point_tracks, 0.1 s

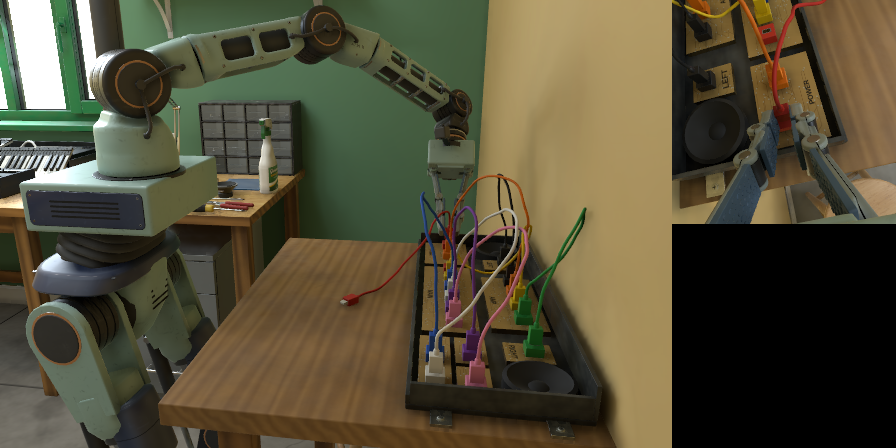R 227 1 1106, -10 91 -40, -99 -4 17, 15. Base. Camera 384, -1 -96 -29
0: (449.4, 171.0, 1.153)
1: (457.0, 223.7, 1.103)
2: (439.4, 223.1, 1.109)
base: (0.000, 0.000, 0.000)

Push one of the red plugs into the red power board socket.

0: (449.3, 175.2, 1.156)
1: (453.0, 227.9, 1.107)
2: (442.9, 227.5, 1.110)
